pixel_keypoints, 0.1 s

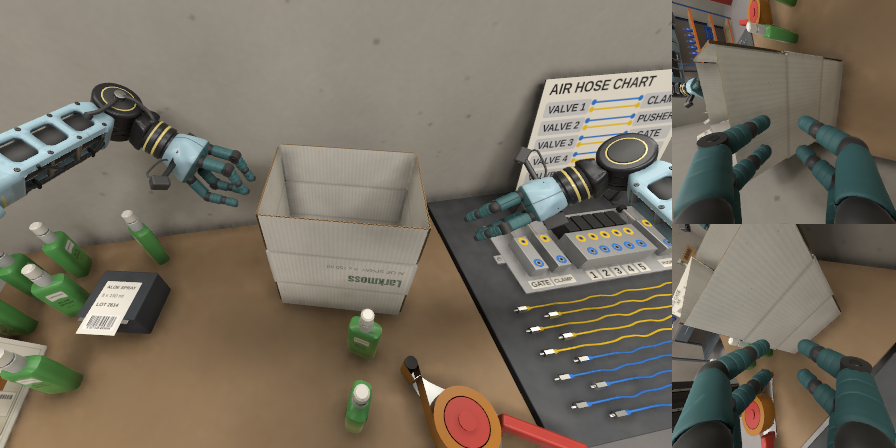R 262 1 558, -78 42 46, 47 -10 88, 28, tips 19 -22 131, 19 22 131, -19 23 131, -19 -22 131. L -184 -68 576, 76 49 42, -64 44 63, 28, tips 18 22 131, 19 -22 131, -19 -22 131, -19 22 131. Base. Head 0 49. Camera 649, 0 -66 -75

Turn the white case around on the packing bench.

R692462520619497535627506521t500499500i500500500m500500500r500499500 L348410542402469535412454543t500500500i500499500m500500500r500500500 B500500500 E500500
